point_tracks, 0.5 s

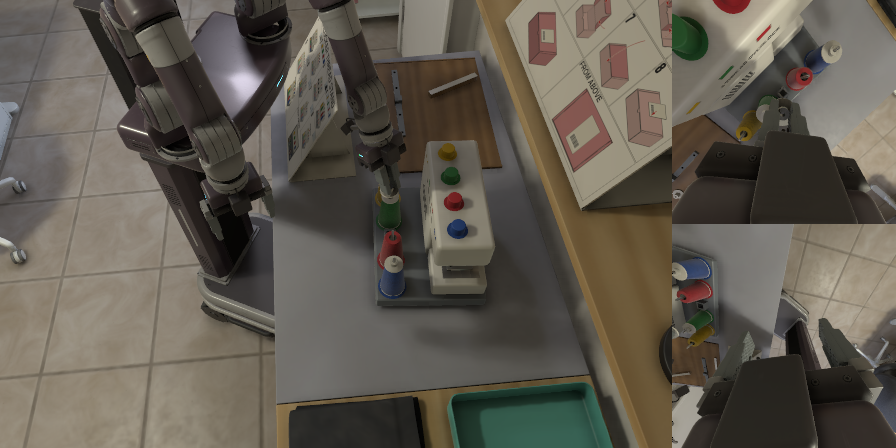R -173 -8 1034, 5 55 83, -89 41 -21, 94. L 121 -87 1226, 27 75 61, -80 52 -29, 16. Base. Camera 1226, -5 -55 -83
0: (229.3, 179.5, 0.934)
1: (270.5, 206.7, 1.046)
2: (214.5, 231.2, 1.022)
10: (377.2, 138.8, 1.153)
11: (382.7, 188.2, 1.220)
12: (395.3, 180.0, 1.231)
base: (0.000, 0.000, 0.000)

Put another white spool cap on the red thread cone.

0: (229.5, 180.1, 0.934)
1: (270.7, 207.1, 1.046)
2: (214.7, 231.6, 1.022)
10: (382.7, 178.0, 1.143)
11: (387.3, 225.7, 1.210)
12: (398.6, 219.3, 1.218)
